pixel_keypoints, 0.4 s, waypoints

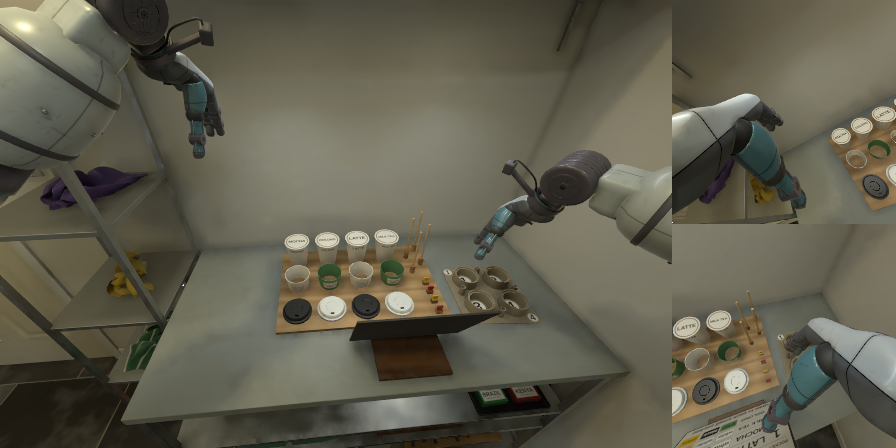R 376 59 685, -47 78 40, 49 -15 86, 119, tips 21 -14 152, 30 130 154, 6 130 155. L -277 -186 575, 0 81 58, 12 58 -81, 119, tips 22 14 152, 30 -130 154, 6 -130 154. Base. Camera 746, 0 -81 -58

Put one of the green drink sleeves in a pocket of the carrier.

R620465579592532594606513567 L355277499363388499380357499 B500500500
